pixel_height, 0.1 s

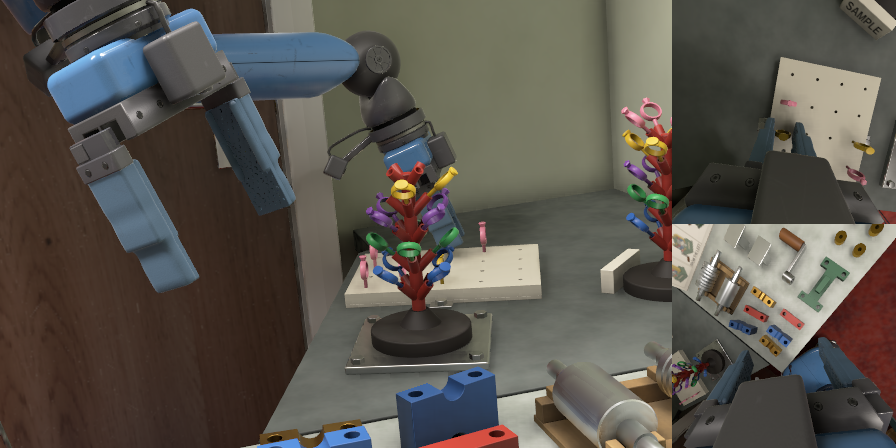R -84 137 582, 34 94 -1, -51 18 -84, 94. L 101 310 1151, 34 94 -6, -17 0 -99, 27. Base. Camera 350, -3 24 97, 99 11 0

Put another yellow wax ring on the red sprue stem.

R221226213 L448233040500500500494 B500500500
